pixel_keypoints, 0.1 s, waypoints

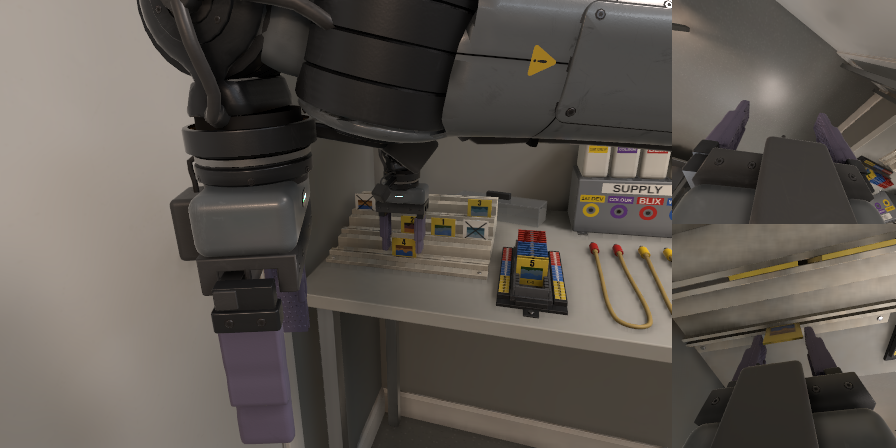R 135 41 891, 6 94 34, 92 7 -37, 56. L -36 87 286, 6 94 34, 2 -34 94, 94. Base. Camera 397, -6 -94 -34

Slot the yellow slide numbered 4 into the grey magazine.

R564442500549525498582530502 L420430500 B500500500
